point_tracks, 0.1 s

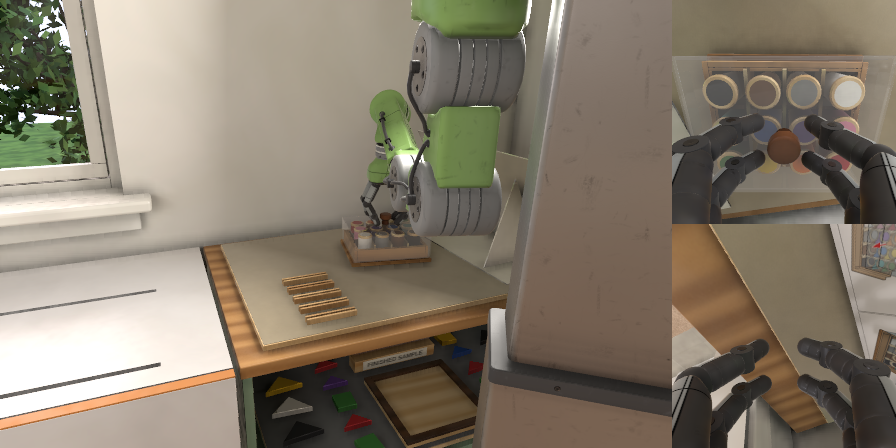R 573 -10 1216, -13 80 58, -99 -14 -3, 24, tips 18 -20 147, 18 20 147, -18 20 147, -18 -20 147. L 119 -16 1147, -1 93 37, -99 5 -14, 33, tips 19 25 147, 18 -25 147, -18 -25 147, -18 25 147. Base. Camera 494, 1 -94 -35
0: (579.7, 178.7, 1.146)
1: (567.6, 220.1, 1.216)
2: (551.0, 217.7, 1.215)
3: (0.018, -0.020, 0.147)
4: (0.018, 0.020, 0.147)
5: (-0.018, 0.020, 0.147)
6: (-0.018, -0.020, 0.147)
10: (386.8, 168.1, 1.103)
11: (373.7, 217.1, 1.143)
12: (395.3, 216.0, 1.151)
13: (0.019, 0.025, 0.147)
14: (0.018, -0.025, 0.147)
15: (-0.018, -0.025, 0.147)
16: (-0.018, 0.025, 0.147)
base: (0.000, 0.000, 0.000)

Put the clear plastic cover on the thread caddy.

0: (579.6, 178.7, 1.146)
1: (567.5, 220.1, 1.216)
2: (551.0, 217.7, 1.215)
3: (0.018, -0.020, 0.146)
10: (386.6, 168.2, 1.102)
11: (367.2, 217.5, 1.141)
12: (401.4, 215.8, 1.152)
13: (0.018, 0.043, 0.146)
14: (0.018, -0.038, 0.147)
15: (-0.018, -0.037, 0.147)
16: (-0.018, 0.038, 0.146)
